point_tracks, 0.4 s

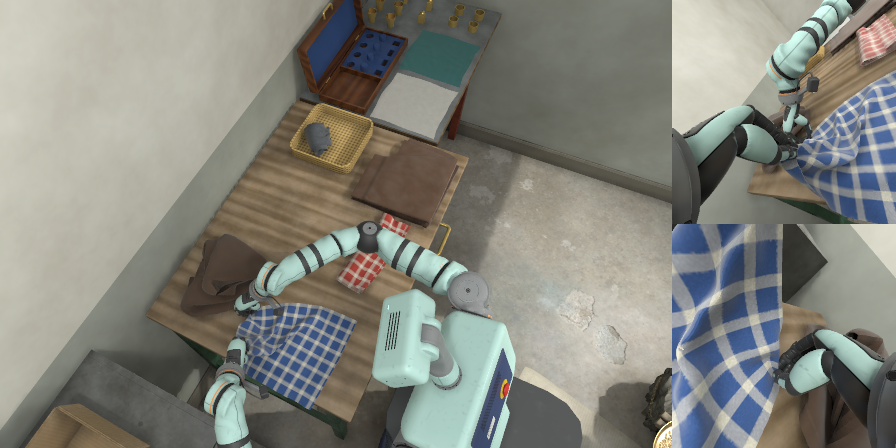R -250 259 1414, 6 50 86, -99 17 -3, 0, tips 13 36 101, 16 49 103, 4 48 101. L -233 321 1236, 2 20 98, 11 97 -21, 0, tips 12 -34 105, 18 -38 104, 4 -39 105. Base. Camera 2148, -5 -50 -86
0: (240.6, 296.1, 1.310)
1: (253.2, 310.8, 1.414)
2: (246.4, 312.0, 1.413)
3: (0.013, 0.036, 0.101)
4: (0.016, 0.049, 0.103)
5: (0.004, 0.048, 0.101)
10: (233.3, 350.8, 1.118)
11: (244.1, 352.3, 1.234)
12: (243.6, 344.3, 1.238)
13: (0.012, -0.034, 0.105)
14: (0.018, -0.038, 0.104)
15: (0.004, -0.039, 0.105)
base: (0.000, 0.000, 0.000)

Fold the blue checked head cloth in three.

0: (242.9, 296.3, 1.313)
1: (255.4, 310.9, 1.417)
2: (248.7, 312.1, 1.417)
3: (0.016, 0.056, 0.091)
4: (0.017, 0.032, 0.097)
5: (0.004, 0.043, 0.101)
10: (233.5, 350.8, 1.118)
11: (244.3, 352.3, 1.233)
12: (243.8, 344.3, 1.237)
13: (0.017, -0.068, 0.085)
14: (0.014, -0.018, 0.091)
15: (0.005, -0.027, 0.098)
